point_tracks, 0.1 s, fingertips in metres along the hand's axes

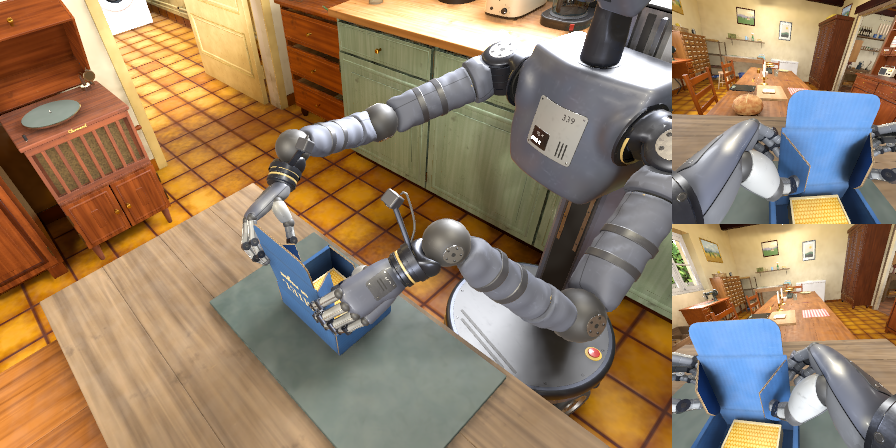R -110 55 836, 31 95 -4, -87 27 -42, 37, tips 15 20 125, 21 72 126, 4 72 126, -12 71 122, -27 73 109. L -15 127 756, -57 33 75, 60 -45 66, 37, tips 15 -20 125, 21 -72 126, 4 -71 126, -13 -72 122, -27 -74 109. Base. Camera 766, -9 -73 -68
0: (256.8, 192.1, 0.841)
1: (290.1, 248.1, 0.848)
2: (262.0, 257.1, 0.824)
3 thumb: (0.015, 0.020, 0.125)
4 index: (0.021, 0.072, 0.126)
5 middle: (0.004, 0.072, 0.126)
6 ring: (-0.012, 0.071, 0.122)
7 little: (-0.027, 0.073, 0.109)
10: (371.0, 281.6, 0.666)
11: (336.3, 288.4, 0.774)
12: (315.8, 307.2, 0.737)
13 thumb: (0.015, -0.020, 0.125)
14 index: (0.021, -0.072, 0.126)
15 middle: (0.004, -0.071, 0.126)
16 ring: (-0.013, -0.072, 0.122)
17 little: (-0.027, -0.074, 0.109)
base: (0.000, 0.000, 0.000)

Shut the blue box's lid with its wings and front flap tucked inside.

0: (256.3, 194.3, 0.841)
1: (290.3, 249.5, 0.843)
2: (267.3, 258.0, 0.824)
3 thumb: (0.016, 0.032, 0.123)
4 index: (0.021, 0.067, 0.125)
5 middle: (0.004, 0.072, 0.125)
6 ring: (-0.012, 0.069, 0.122)
7 little: (-0.027, 0.071, 0.109)
10: (369.2, 283.8, 0.669)
11: (332.6, 287.5, 0.775)
12: (315.8, 303.2, 0.747)
13 thumb: (0.016, -0.032, 0.122)
14 index: (0.021, -0.068, 0.124)
15 middle: (0.004, -0.070, 0.125)
16 ring: (-0.013, -0.069, 0.122)
17 little: (-0.027, -0.071, 0.109)
